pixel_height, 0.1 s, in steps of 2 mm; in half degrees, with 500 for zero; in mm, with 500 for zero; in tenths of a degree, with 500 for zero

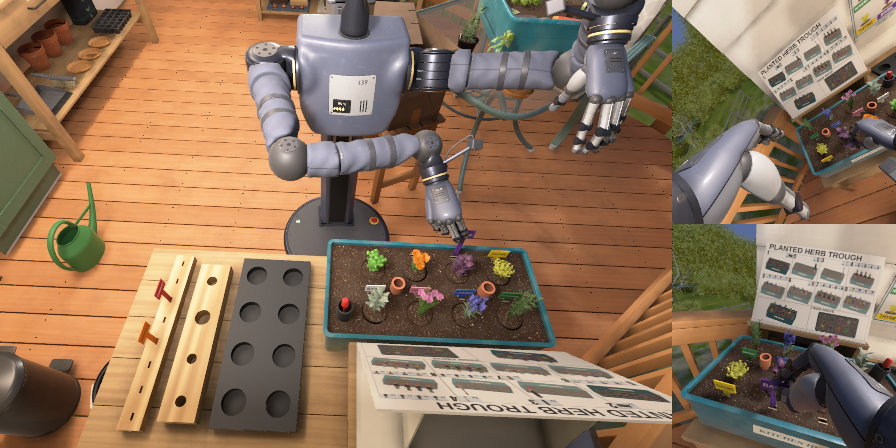R 323 674 456, 49 84 -22, -12 -18 -98, 0, tips 15 40 124, 24 53 126, 6 54 125, -10 43 56, -22 42 51. L 450 407 522, 0 100 0, -4 0 100, 96, tips 15 12 123, 21 -106 124, 4 -106 125, -13 -107 122, -28 -104 102. Base. Camera 1699, 3 82 57, 100 -4 0

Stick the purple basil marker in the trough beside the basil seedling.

R459233511t501513495i498493497m500494497r500500500l500500500 L566125646 B500500500
